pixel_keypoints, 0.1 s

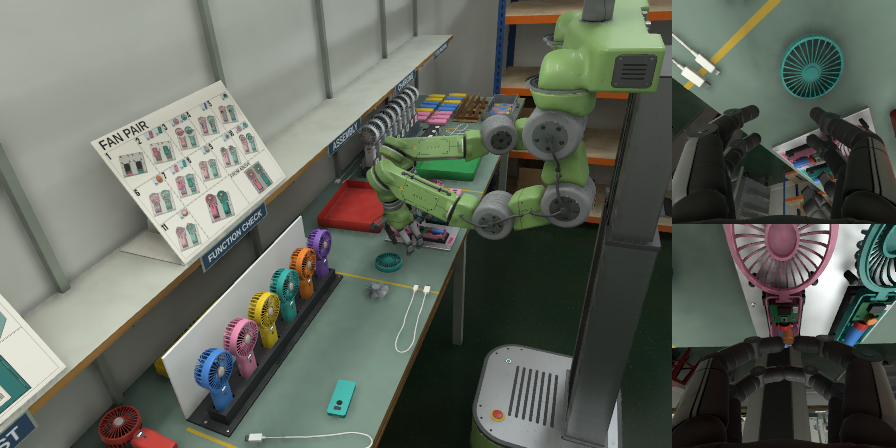R 302 -18 1582, 49 83 28, 43 -50 75, 6, tips 18 -6 130, 18 16 129, -18 6 130, -18 -6 130. L 210 57 1479, 32 74 59, -48 -41 77, 56, tips 18 36 146, 18 -36 147, -18 -36 147, -18 36 147. Base. Camera 913, -10 -85 -51

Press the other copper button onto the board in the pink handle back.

R576443502591492504593488500t500502498i500496498m500494496r500506496 L559481502560518504577535500t500500501i500500500m500500500r500500500 B501499501
